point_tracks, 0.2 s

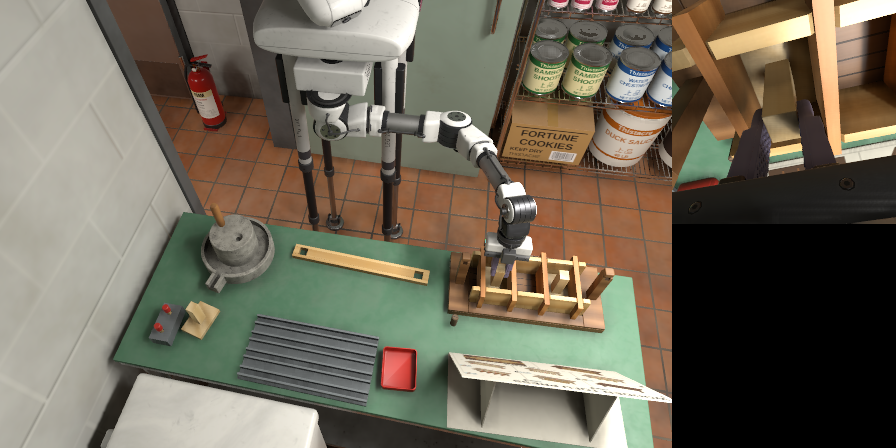R 442 128 1355, 2 73 69, 98 12 -15, 23. Base. Camera 1321, -6 -57 -82
0: (508.6, 239.0, 1.273)
1: (490.6, 269.4, 1.358)
2: (507.1, 271.5, 1.352)
base: (0.000, 0.000, 0.000)

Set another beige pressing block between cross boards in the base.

0: (508.5, 239.7, 1.274)
1: (485.7, 269.1, 1.362)
2: (511.7, 272.5, 1.351)
